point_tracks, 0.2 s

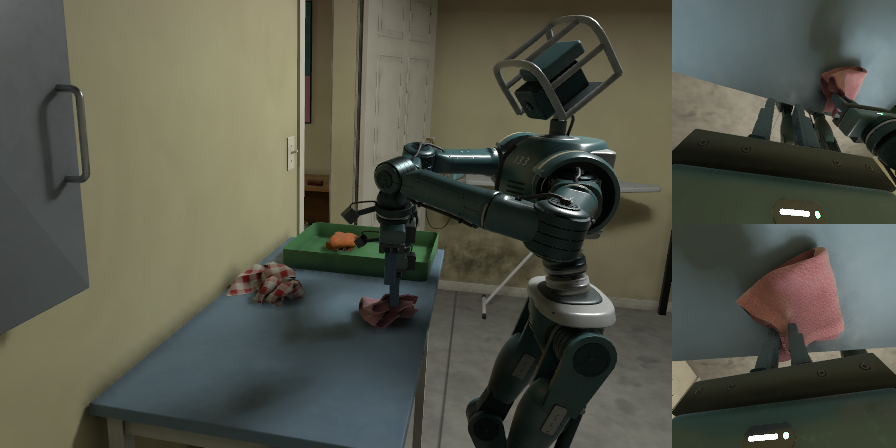R 136 176 1344, -2 96 26, 8 -26 96, 15. L 107 100 1142, -1 91 41, 9 -40 91, 26. Base. Camera 561, 2 -97 -25
0: (395.2, 249.1, 1.312)
1: (393.0, 300.7, 1.327)
2: (392.7, 294.9, 1.361)
10: (391.7, 218.2, 1.093)
11: (388.6, 267.9, 1.163)
12: (388.5, 279.0, 1.121)
base: (0.000, 0.000, 0.000)

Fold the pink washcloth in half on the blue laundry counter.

0: (395.1, 254.8, 1.312)
1: (392.9, 306.3, 1.327)
2: (392.6, 300.4, 1.360)
10: (391.7, 218.3, 1.093)
11: (388.6, 268.0, 1.163)
12: (388.5, 279.2, 1.121)
